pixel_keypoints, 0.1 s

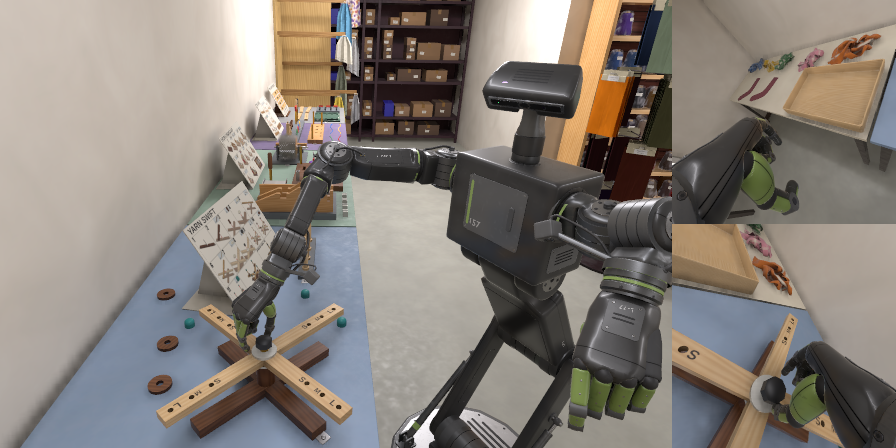R -174 258 949, -2 91 42, -72 28 -64, 27, tips 9 17 124, 15 74 125, 6 43 74, -10 40 66, -21 39 59. L 285 212 506, -2 91 42, 57 -34 75, 38, tips 15 -11 114, 15 -83 115, 6 -43 74, -10 -40 66, -21 -39 59. Base. Camera 772, 1 -91 -42

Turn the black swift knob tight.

R422611485432674483417686487t507503501i500500500m500500500r500500500l500500500 L769640503743740506735791499t500500500i500500500m500500499r500501500l500500500 B500500500
